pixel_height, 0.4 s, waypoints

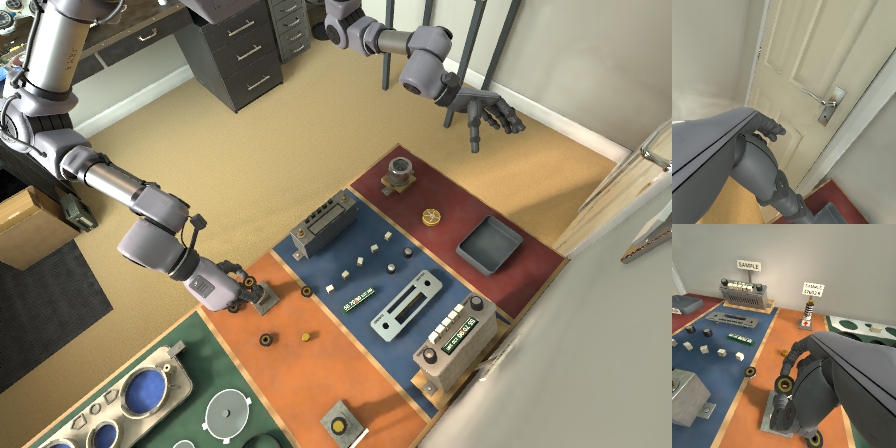R -233 679 246, 35 88 32, 58 6 -81, 13, tips 15 25 108, 22 63 110, 5 43 69, -11 40 61, -27 39 56. L 316 587 542, 38 58 -72, -89 1 -46, 96, tips 15 12 123, 26 -105 124, 5 -106 125, -16 -106 122, -40 -102 103. Base. Camera 778, -7 87 49, 100 8 0

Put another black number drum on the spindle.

R253284087500500500497t500502499i499496499m500500501r500500501l500500500 L496136191 B500500500
